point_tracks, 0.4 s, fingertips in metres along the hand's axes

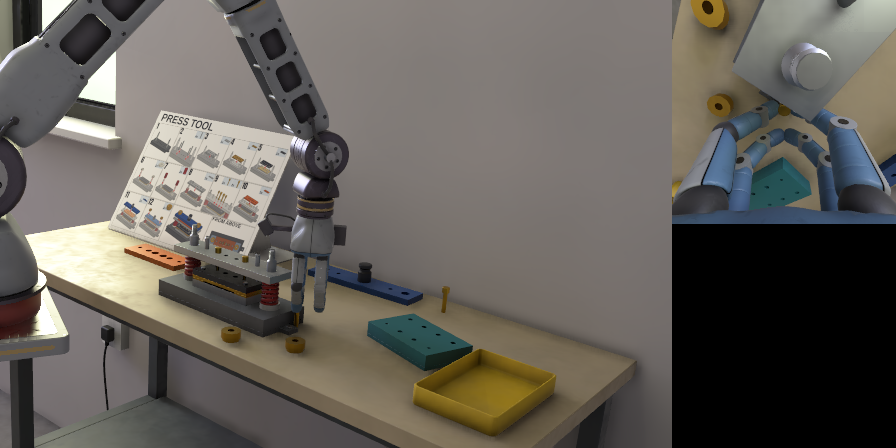R -45 129 1329, -8 97 25, 5 -24 97, 10, tips 19 -12 147, 18 14 147, -18 6 146, -18 -6 146. Camera 1308, 8 -97 -25
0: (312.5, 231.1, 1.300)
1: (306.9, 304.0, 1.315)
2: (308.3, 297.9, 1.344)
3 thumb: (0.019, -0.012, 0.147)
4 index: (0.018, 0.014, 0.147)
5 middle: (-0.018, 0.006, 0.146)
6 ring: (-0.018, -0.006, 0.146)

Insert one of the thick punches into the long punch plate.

0: (313.2, 206.9, 1.290)
1: (307.1, 279.6, 1.310)
2: (309.1, 275.9, 1.330)
3 thumb: (0.019, -0.006, 0.144)
4 index: (0.018, 0.005, 0.143)
5 middle: (-0.018, 0.001, 0.143)
6 ring: (-0.018, -0.001, 0.143)
